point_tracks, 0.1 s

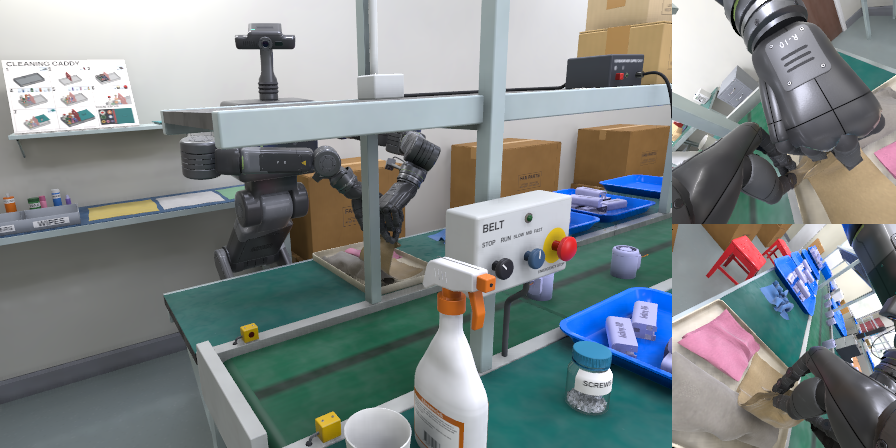R 94 20 1206, 17 98 4, 88 -17 44, 0, tips 14 34 126, 23 47 125, 9 51 127, -10 43 56, -22 42 51. L 131 35 1130, 9 97 21, 83 -19 52, 0, tips 16 -31 124, 23 -45 124, 7 -45 124, -10 -43 56, -22 -42 51. Base. Camera 461, -5 -96 -27
0: (363.5, 185.1, 1.201)
1: (367.8, 231.3, 1.201)
2: (374.3, 229.9, 1.210)
3: (0.014, 0.034, 0.126)
4: (0.023, 0.047, 0.125)
5: (0.009, 0.051, 0.127)
6: (-0.010, 0.043, 0.056)
7: (-0.022, 0.042, 0.051)
10: (385.7, 188.9, 1.105)
11: (391.8, 236.6, 1.136)
12: (385.5, 238.2, 1.125)
13: (0.016, -0.031, 0.124)
14: (0.023, -0.045, 0.124)
15: (0.007, -0.045, 0.124)
16: (-0.010, -0.043, 0.056)
17: (-0.022, -0.042, 0.051)
base: (0.000, 0.000, 0.000)

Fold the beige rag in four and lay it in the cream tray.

0: (368.0, 188.0, 1.212)
1: (372.3, 233.7, 1.213)
2: (378.7, 232.4, 1.222)
3: (0.017, 0.058, 0.118)
4: (0.021, 0.041, 0.122)
5: (0.005, 0.039, 0.121)
6: (-0.011, 0.044, 0.055)
7: (-0.021, 0.041, 0.051)
10: (390.8, 192.0, 1.117)
11: (396.7, 239.1, 1.148)
12: (390.5, 240.8, 1.137)
13: (0.017, -0.047, 0.119)
14: (0.021, -0.039, 0.122)
15: (0.005, -0.038, 0.121)
17: (-0.021, -0.042, 0.051)
